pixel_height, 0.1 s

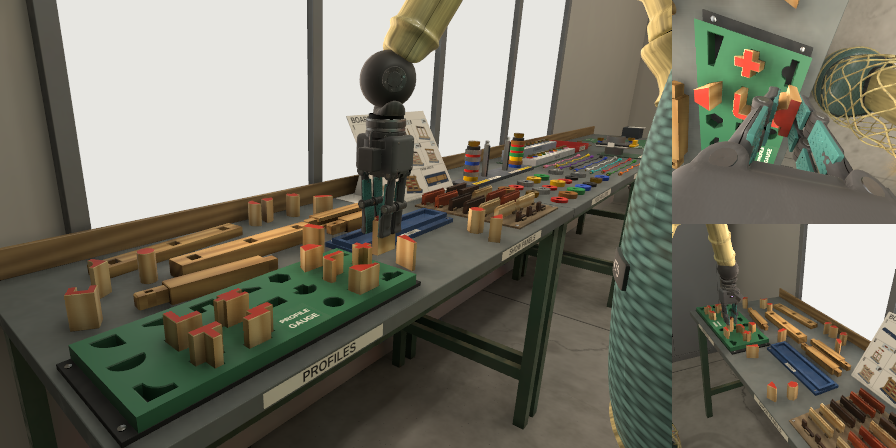R 79 225 744, 0 100 0, 73 0 -69, 22. Base. Camera 354, 0 29 96, 100 -1 0

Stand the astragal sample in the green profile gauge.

R383222126500500500491 B500500500
